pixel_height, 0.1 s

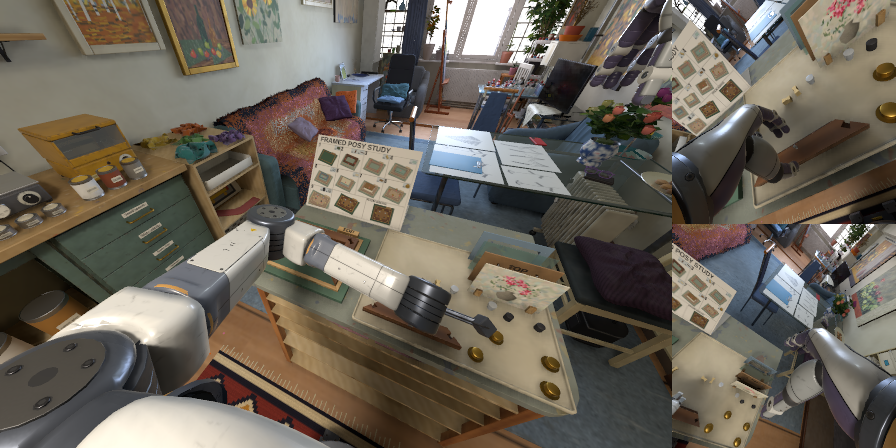R 373 56 339, 0 100 0, 42 0 91, 96, tips 15 -12 123, 21 106 124, 4 106 125, -13 107 122, -28 104 102. L 194 529 276, 0 100 0, -41 0 -91, 47, tips 15 -16 124, 24 -78 125, 7 -78 125, -10 -40 66, -22 -39 59. Base. Head 25 41. Camera 599, 0 66 75, 100 0 0

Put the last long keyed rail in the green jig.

R621083543 L413311064500500500501t500500500i500499500m500501500r500500499l500500500
